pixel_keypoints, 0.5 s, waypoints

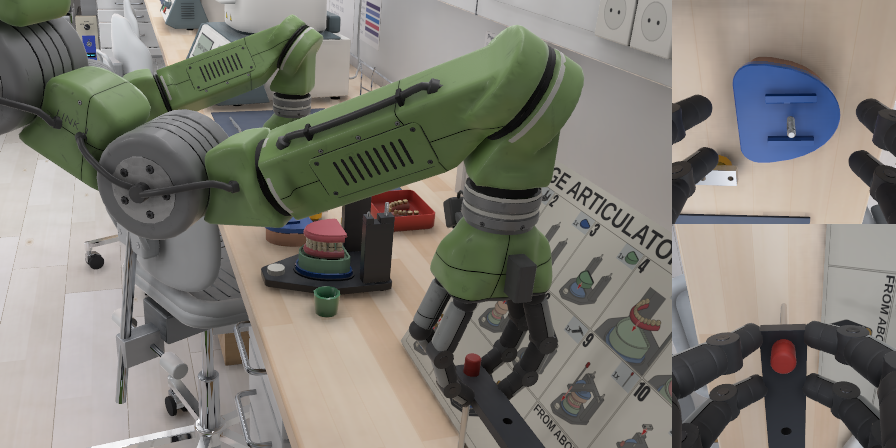R 122 132 662, -4 91 41, 96 -8 27, 21, tips 18 -19 145, 18 19 145, -18 19 145, -18 -19 145. L -76 -38 1256, -4 91 41, -96 8 -27, 86, tips 19 51 147, 18 -51 147, -18 -51 147, -18 52 147. Base. Camera 1396, 4 -91 -41

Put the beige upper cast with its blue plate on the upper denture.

R656539499625727502653721496t500522490i501467483m501465480r501535480 L454389516424496510482489512t500499500i500501500m500502500r500497500 B500500500
